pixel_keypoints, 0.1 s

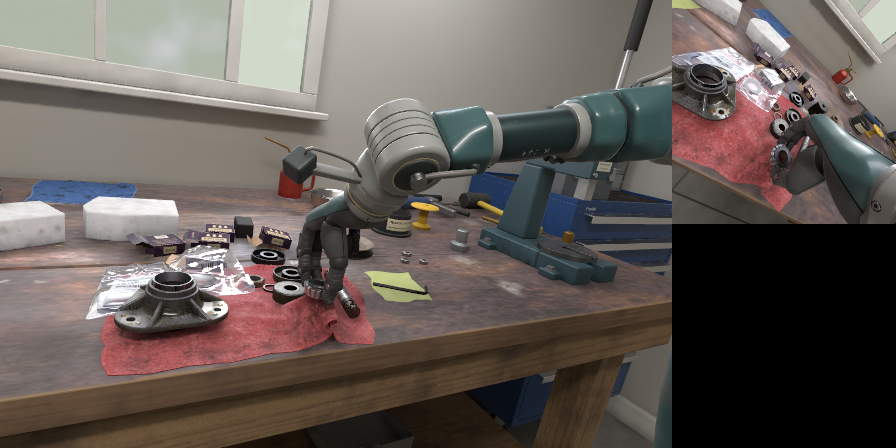R -20 78 564, -14 95 28, -44 -32 84, 33, tips 15 23 124, 24 71 125, 7 71 125, -10 42 56, -22 42 51. Camera 1147, 15 -95 -26

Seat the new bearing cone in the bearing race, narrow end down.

R497454499490599511478579489t502520495i498489498m500490497r500500500l501499501
